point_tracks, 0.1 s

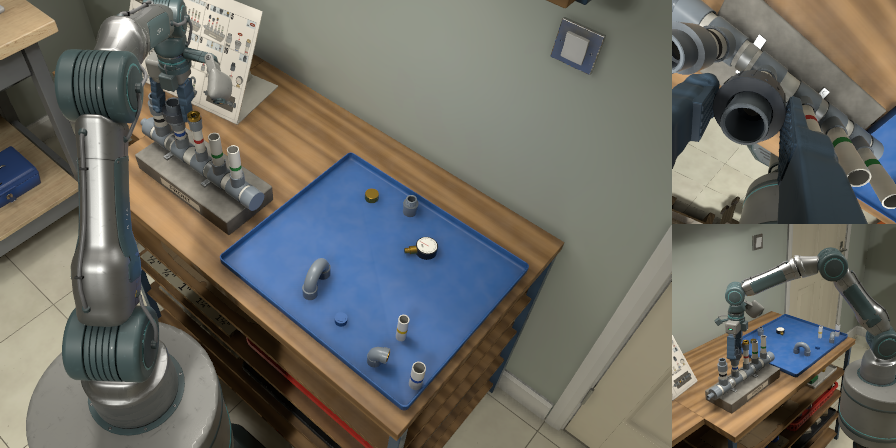R -340 -250 1490, -1 63 78, 94 27 -21, 55. Base. Camera 1209, 1 -63 -78
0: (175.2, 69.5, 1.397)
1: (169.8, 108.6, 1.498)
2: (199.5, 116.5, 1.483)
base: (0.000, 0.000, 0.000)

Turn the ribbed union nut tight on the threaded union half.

0: (173.3, 71.0, 1.393)
1: (170.4, 107.9, 1.499)
2: (195.4, 120.3, 1.474)
